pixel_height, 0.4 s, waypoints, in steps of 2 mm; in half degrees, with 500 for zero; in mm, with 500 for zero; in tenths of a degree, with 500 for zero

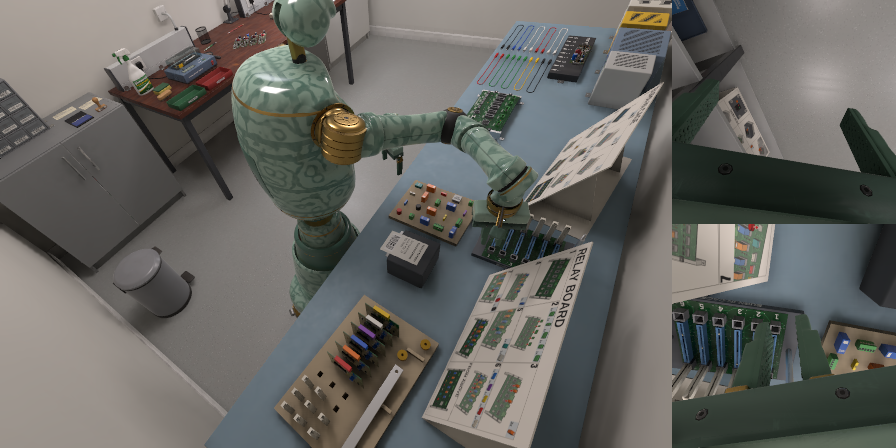R 281 721 497, 1 100 0, -98 1 20, 22. L 96 991 1122, 0 100 0, -43 0 90, 110. Base. Camera 1697, -12 77 63, 99 15 0

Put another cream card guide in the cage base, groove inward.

R447273488499466501500 L391163353 B500500500
